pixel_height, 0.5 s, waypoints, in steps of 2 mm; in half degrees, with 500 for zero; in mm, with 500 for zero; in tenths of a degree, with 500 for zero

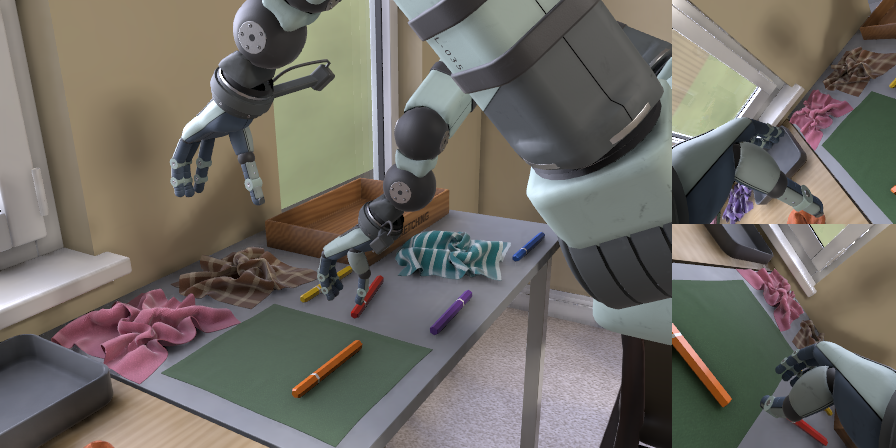R -4 407 851, -1 100 1, -87 -1 49, 32, tips 12 17 105, 18 62 106, 3 62 105, -11 62 102. L -136 198 701, 0 100 0, 82 0 -57, 81, tips 13 10 103, 18 -89 104, 3 -89 105, -11 -90 102. Base. Camera 1223, -1 33 94, 100 4 0

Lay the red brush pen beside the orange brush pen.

R367275394500482500501t500500500i500501500m500500500r500501500 L225190512500500500500 B500500500
